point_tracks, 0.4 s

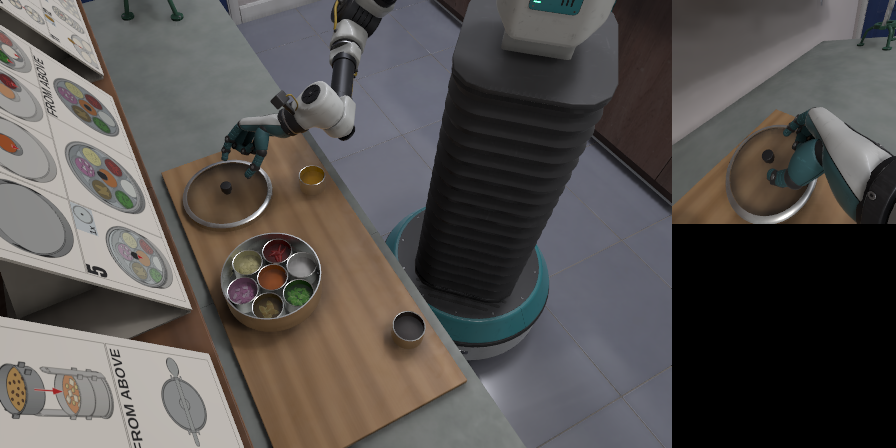R -210 -129 1097, -49 85 22, -74 -53 41, 39, tips 15 9 124, 15 84 125, 6 43 74, -10 40 66, -21 39 60. Base. Camera 886, -2 -59 -80
0: (262.1, 112.1, 1.071)
1: (245.7, 169.3, 1.085)
2: (227.2, 155.8, 1.109)
3: (0.015, 0.009, 0.124)
4: (0.015, 0.084, 0.125)
5: (0.006, 0.043, 0.074)
6: (-0.010, 0.040, 0.066)
7: (-0.021, 0.039, 0.060)
base: (0.000, 0.000, 0.000)

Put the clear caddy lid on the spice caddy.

0: (255.8, 124.2, 1.078)
1: (237.1, 179.0, 1.095)
2: (224.4, 169.6, 1.112)
3: (0.015, 0.021, 0.124)
4: (0.015, 0.072, 0.125)
5: (0.006, 0.044, 0.074)
7: (-0.021, 0.039, 0.059)
base: (0.000, 0.000, 0.001)
